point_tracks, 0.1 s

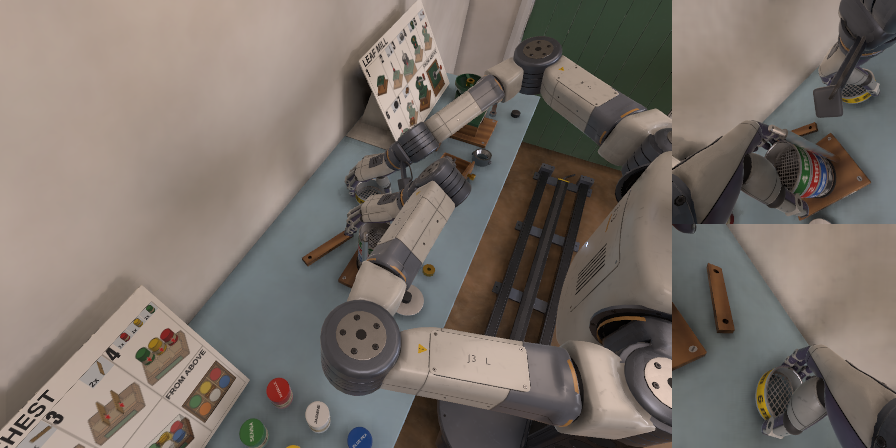R 90 -83 1047, 5 51 86, -98 -12 13, 77, tips 15 -1 125, 21 90 126, 4 91 126, -13 87 122, -27 85 110. L 92 22 844, -3 70 71, 87 37 -32, 93, tips 15 7 124, 21 -100 125, 4 -100 125, -12 -101 122, -28 -100 104. Base. Camera 1657, -3 -61 -79
0: (369.4, 163.5, 0.944)
1: (386.3, 194.2, 1.041)
2: (350.5, 190.2, 1.053)
3: (0.015, -0.001, 0.125)
4: (0.021, 0.090, 0.126)
5: (0.004, 0.091, 0.126)
6: (-0.013, 0.087, 0.122)
7: (-0.027, 0.085, 0.110)
10: (384.3, 191.3, 0.758)
11: (401.4, 243.2, 0.826)
12: (354.4, 223.5, 0.862)
13: (0.015, 0.007, 0.124)
14: (0.021, -0.100, 0.125)
15: (0.004, -0.100, 0.125)
16: (-0.012, -0.101, 0.122)
17: (-0.028, -0.100, 0.104)
base: (0.000, 0.000, 0.000)

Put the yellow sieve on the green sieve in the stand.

0: (369.4, 163.4, 0.944)
1: (382.9, 193.8, 1.042)
2: (353.8, 190.5, 1.052)
3: (0.016, 0.015, 0.126)
4: (0.021, 0.084, 0.127)
5: (0.004, 0.089, 0.126)
7: (-0.028, 0.089, 0.109)
10: (384.3, 191.3, 0.758)
11: (401.4, 243.2, 0.826)
12: (354.5, 223.5, 0.862)
15: (0.004, -0.101, 0.125)
